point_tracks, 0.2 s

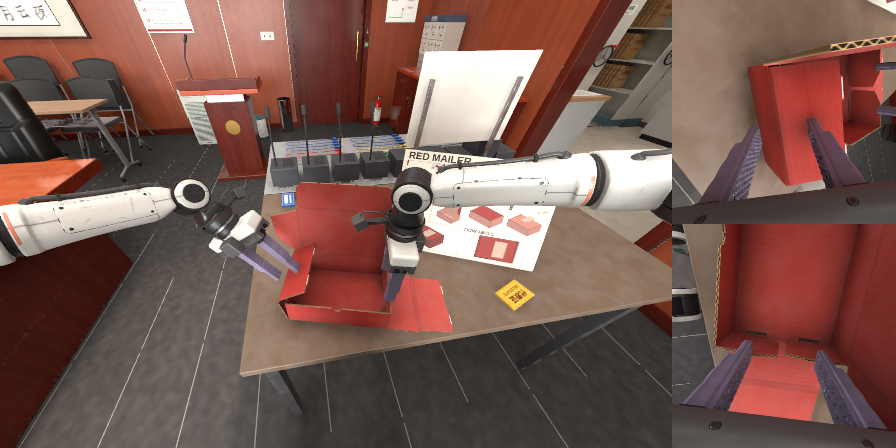R 126 136 541, 0 74 67, 9 -67 74, 74. L -125 114 551, 59 64 50, 80 -39 -45, 55. Base. Head -4 42. Camera 548, 0 -74 -67
0: (396.4, 246.2, 0.460)
1: (389.0, 297.3, 0.507)
2: (385.8, 263.7, 0.576)
10: (245.6, 240.1, 0.492)
11: (295.0, 264.6, 0.534)
12: (273.7, 273.6, 0.568)
base: (0.000, 0.000, 0.000)
head: (-0.071, 0.739)

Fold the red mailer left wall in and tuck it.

0: (395.7, 250.9, 0.471)
1: (388.6, 301.4, 0.515)
2: (385.4, 267.7, 0.587)
10: (257.5, 239.2, 0.488)
11: (303.2, 266.4, 0.538)
12: (279.6, 273.5, 0.568)
